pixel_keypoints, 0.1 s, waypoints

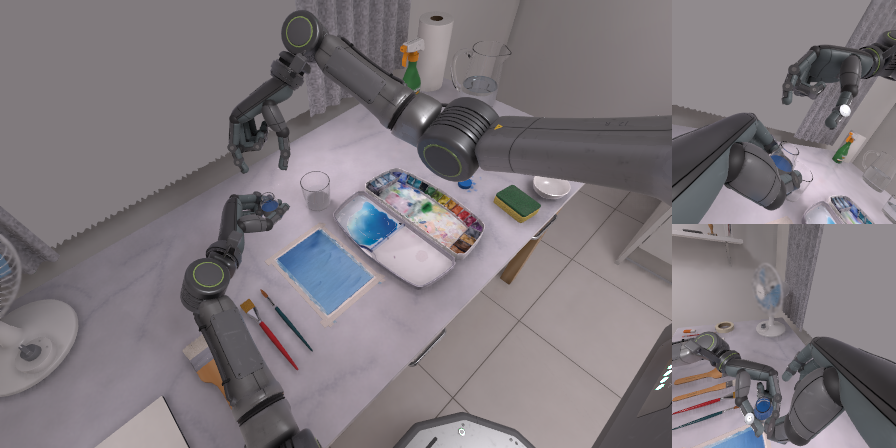R -149 -121 708, 8 92 39, -100 8 2, 40, tips 18 14 148, 18 92 149, 7 52 88, -12 48 78, -26 46 71. L -128 -40 777, 72 -24 65, 58 72 -37, 1, tips 29 -40 145, 20 -62 145, 7 -55 72, -12 -51 66, -26 -50 60. Camera 728, -6 -63 -78

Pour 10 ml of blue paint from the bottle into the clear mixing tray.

R416321504438413504415416503t500510500i500495500m500500501r500500499l500500500 L392490500443474502440467498t494471488i504521490m501501503r500500500l500500500
